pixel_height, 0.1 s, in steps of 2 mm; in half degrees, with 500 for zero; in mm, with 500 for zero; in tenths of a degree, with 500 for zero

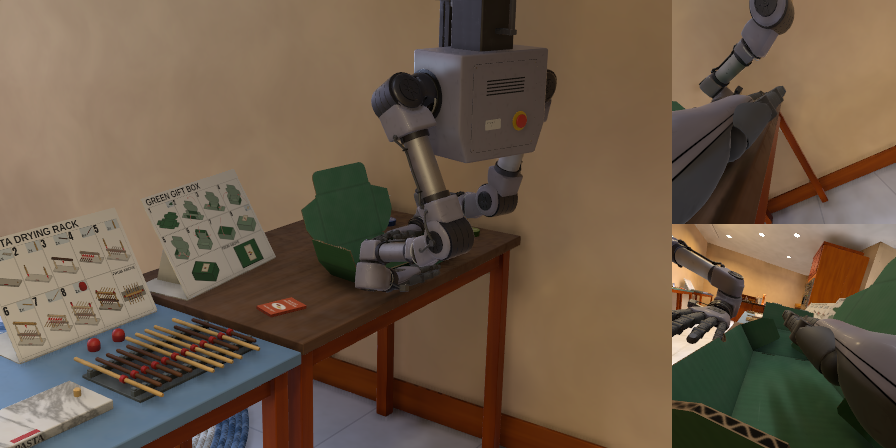R 182 874 2588, -19 76 -63, -78 -50 -37, 30, tips 55 104 74, 30 143 97, 5 154 102, -20 145 98, -44 123 84. L 236 916 2392, 45 84 31, -48 52 -71, 29, tips 56 -104 74, 30 -143 97, 5 -154 102, -20 -145 97, -44 -121 87. Base. Camera 1707, 0 28 96, 100 0 0

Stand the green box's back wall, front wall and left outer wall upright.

R399250430500500500499t500500500i500500500r500500500l500500500 L421297396500500500501i500500500m500500500r500500500l500498496 B500500500
